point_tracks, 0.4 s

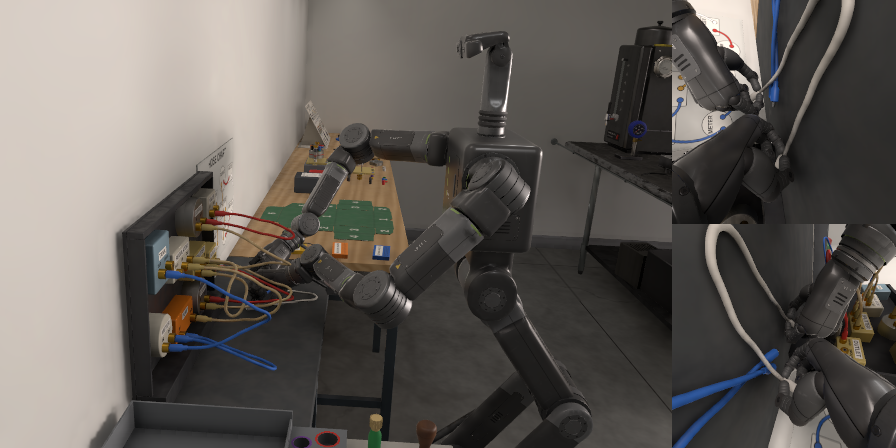R -234 165 1697, -75 61 26, -9 29 -95, 0, tips 16 37 106, 19 55 109, 7 45 63, -10 43 56, -22 42 51. L -215 223 1587, -64 75 -15, 52 27 -81, 0, tips 18 -37 105, 19 -57 107, 7 -44 70, -9 -40 62, -21 -39 56. Base. Camera 1513, 4 -95 -29
0: (282.5, 256.2, 1.666)
1: (252.3, 280.5, 1.706)
2: (250.7, 283.2, 1.687)
3: (0.016, 0.037, 0.106)
4: (0.019, 0.055, 0.109)
5: (0.007, 0.045, 0.063)
6: (-0.010, 0.043, 0.056)
7: (-0.022, 0.042, 0.051)
10: (283.0, 273.0, 1.605)
11: (254.7, 309.6, 1.579)
12: (251.6, 306.7, 1.595)
13: (0.018, -0.037, 0.105)
14: (0.019, -0.057, 0.107)
15: (0.007, -0.044, 0.070)
16: (-0.009, -0.040, 0.062)
17: (-0.021, -0.039, 0.056)
base: (0.000, 0.000, 0.000)

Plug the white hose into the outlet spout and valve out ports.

0: (283.6, 249.7, 1.683)
1: (252.4, 275.9, 1.710)
2: (252.0, 278.6, 1.691)
3: (0.018, 0.049, 0.100)
4: (0.021, 0.043, 0.101)
5: (0.007, 0.044, 0.063)
6: (-0.010, 0.042, 0.056)
7: (-0.021, 0.041, 0.052)
10: (283.3, 260.7, 1.602)
11: (254.3, 296.6, 1.574)
12: (251.7, 294.2, 1.592)
13: (0.018, -0.043, 0.103)
14: (0.020, -0.050, 0.104)
15: (0.007, -0.044, 0.066)
16: (-0.009, -0.040, 0.058)
17: (-0.021, -0.040, 0.053)
